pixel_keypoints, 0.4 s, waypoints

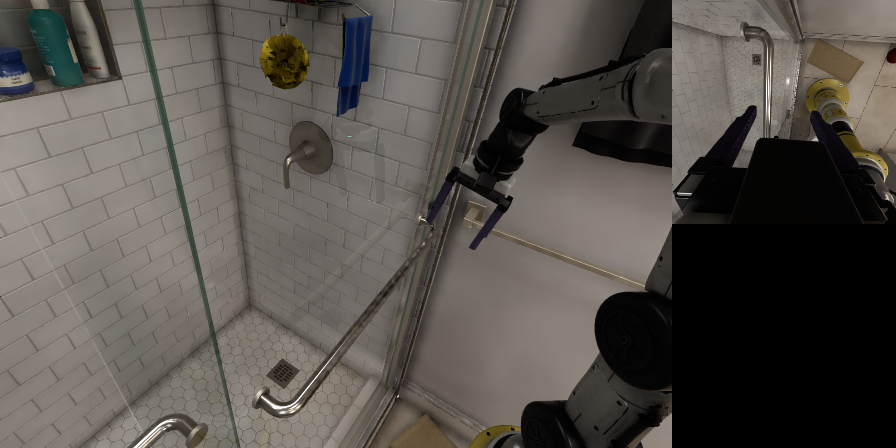R 219 10 675, -22 71 67, 79 53 -30, 80. Camera 1448, 6 -81 -59

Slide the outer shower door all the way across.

done
